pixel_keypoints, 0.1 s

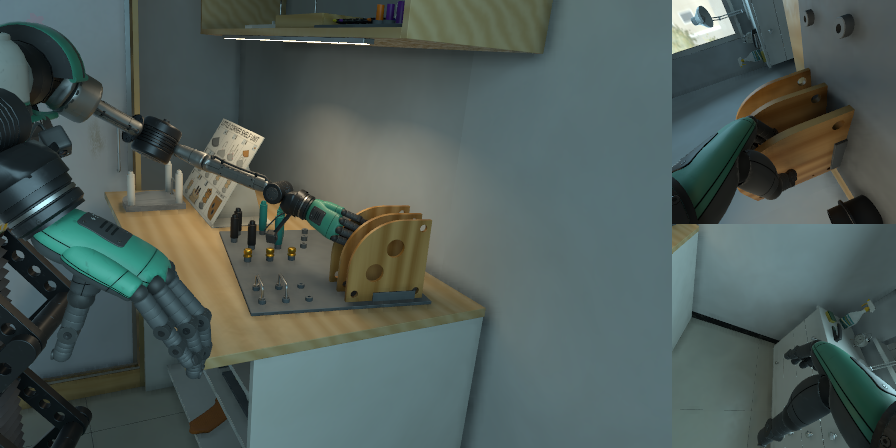R -185 114 499, -8 95 29, 99 5 12, 96, tips 15 -12 123, 21 106 124, 4 106 125, -13 107 122, -28 104 102. L 56 40 1274, 84 36 41, -32 -29 90, 15, tips 15 -31 124, 21 -61 125, 4 -61 125, -12 -61 122, -28 -62 109. Base. Camera 1303, 8 -95 -29

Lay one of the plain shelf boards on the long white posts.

R292498500 L479496500520522498525527502t500498500i500505500m500505500r500505500l500505500
